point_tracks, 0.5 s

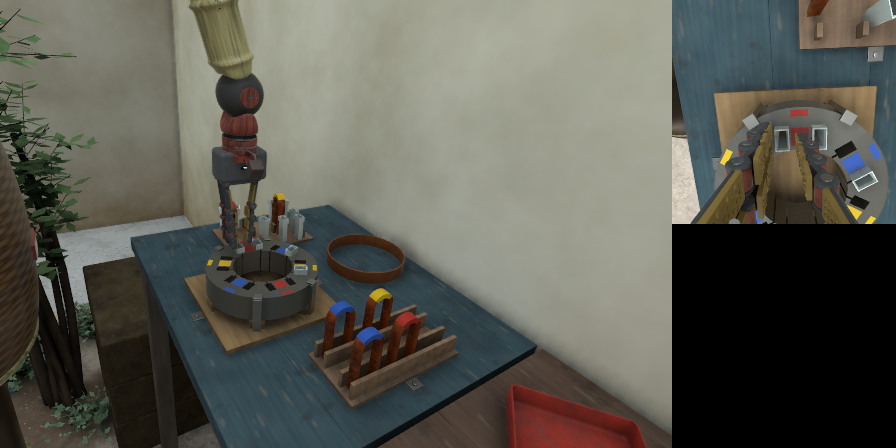R -197 21 837, -10 90 42, 82 -16 55, 24. Base. Camera 509, 10 -90 -42
0: (238.6, 177.6, 0.786)
1: (228.1, 235.2, 0.825)
2: (248.4, 231.4, 0.849)
base: (0.000, 0.000, 0.000)

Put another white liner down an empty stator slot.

0: (253.1, 148.5, 0.849)
1: (243.2, 203.8, 0.886)
2: (260.3, 200.1, 0.914)
